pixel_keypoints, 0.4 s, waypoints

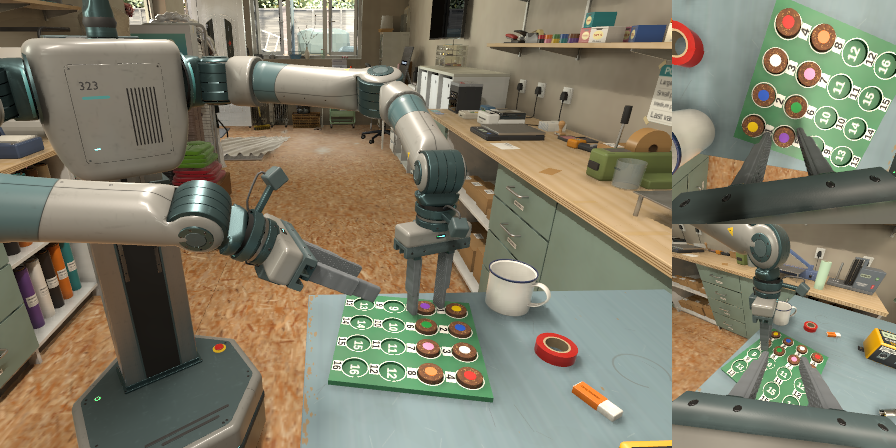R 38 87 634, 79 37 49, 35 37 -86, 56. L 170 151 786, 0 92 40, -94 14 -32, 47. Camera 473, 0 -92 -40

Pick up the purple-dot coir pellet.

R458545499 L594532500576620503600613497
